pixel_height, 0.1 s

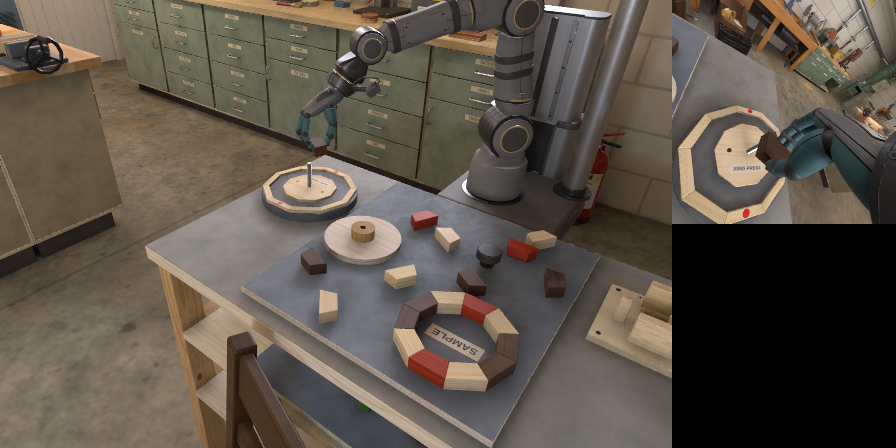R -31 412 945, 1 100 0, -97 1 -24, 23, tips 12 21 104, 17 56 105, 4 57 106. Base. Camera 535, 1 55 84, 100 -1 0

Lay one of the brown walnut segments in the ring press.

R287148102500537501485t502520494i500488497m500494498 B500500500
